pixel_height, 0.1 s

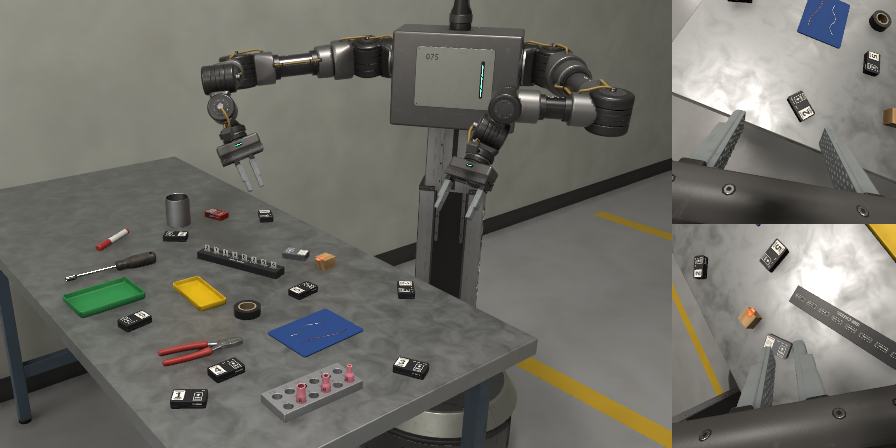R -201 615 1795, 40 85 -34, -91 31 -29, 20. L 287 620 1643, -43 78 -45, -75 -4 66, 76. Base. Camera 824, 0 37 93, 100 -1 0

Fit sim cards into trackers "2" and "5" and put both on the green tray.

R252197176512509499500 L441222169503480497500 B500500500
